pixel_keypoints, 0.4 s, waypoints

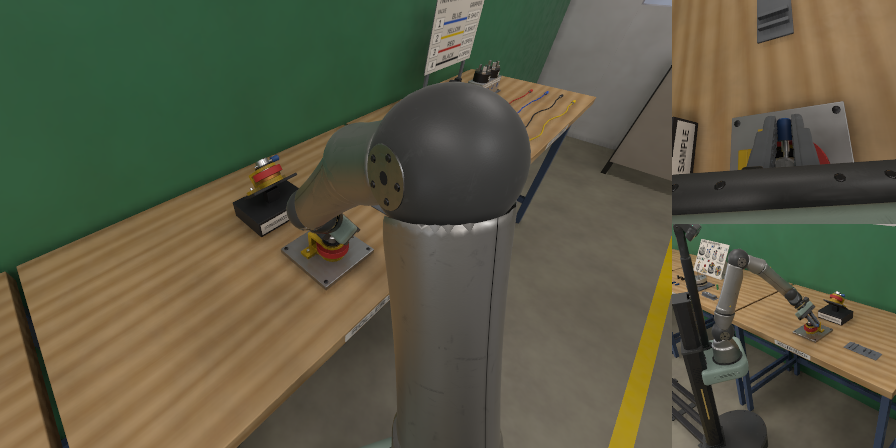R 24 4 759, 33 13 94, 69 64 -33, 14. Base. Head -15 42. Camera 593, 0 -74 -67

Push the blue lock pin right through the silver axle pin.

R490493494504499492510507498 B500500500
